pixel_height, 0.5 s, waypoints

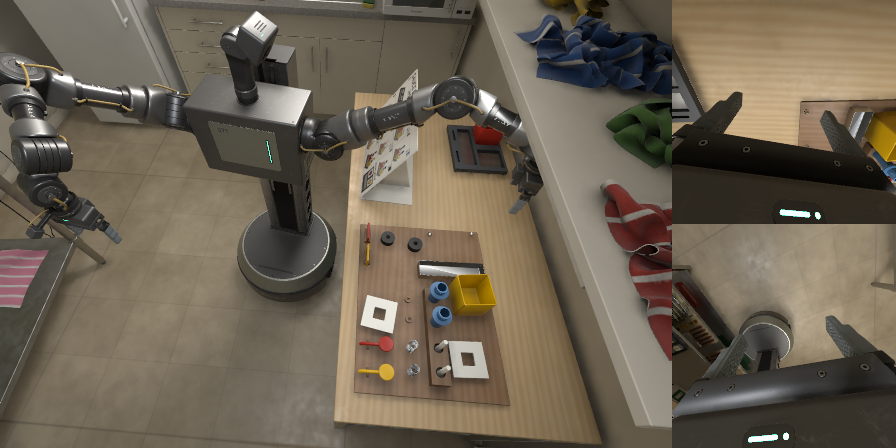R -650 796 475, 0 100 0, -97 0 23, 110. L 568 788 626, 0 100 0, -32 0 -95, 110. Base. Camera 949, 2 84 55, 100 -2 0

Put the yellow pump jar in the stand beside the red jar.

R096233153 L498241165500477500500 B500500500
